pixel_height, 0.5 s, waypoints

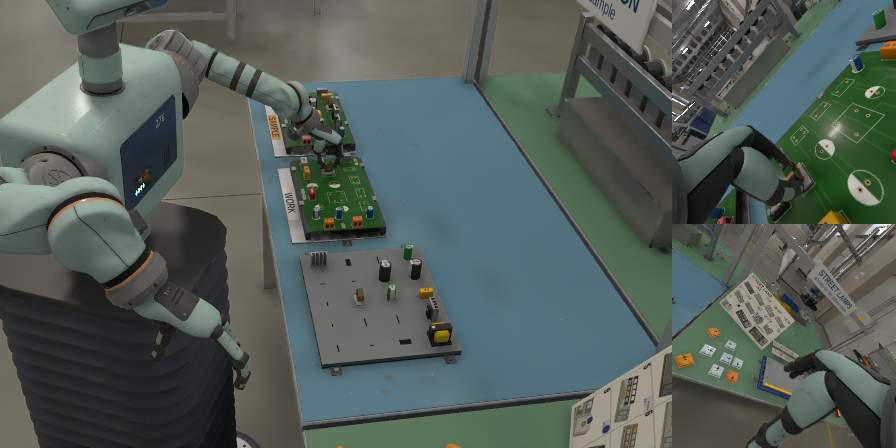R -124 618 562, 0 100 0, 96 0 -27, 81, tips 13 -10 103, 18 89 104, 3 90 105. L 23 993 1572, 1 100 -1, -99 0 -17, 11, tips 13 -22 105, 12 -55 106, 6 -37 55. Base. Camera 1040, 2 60 80, 100 -4 0

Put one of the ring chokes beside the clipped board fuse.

R198363423500500500500 L328164045500500500489t500494499i501506499m500500500 B500500500
